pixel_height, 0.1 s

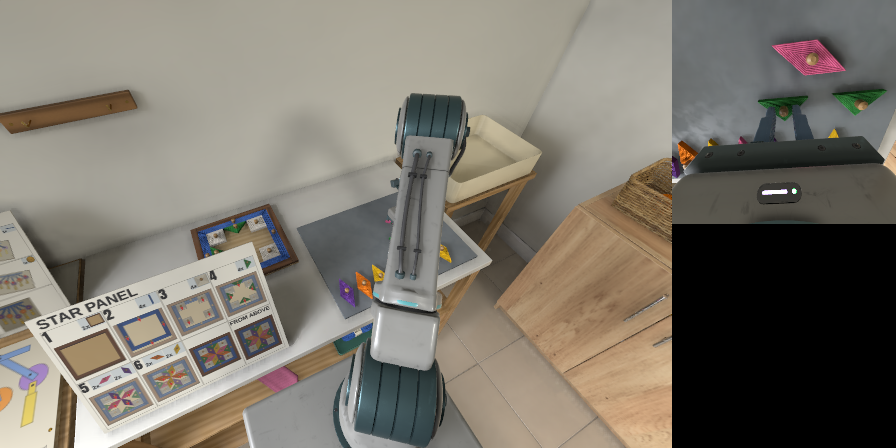R 213 762 633, 1 100 0, 90 -1 44, 23. Base. Camera 798, 0 75 66, 100 0 0

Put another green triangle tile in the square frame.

R401233032500500500500 B500500500
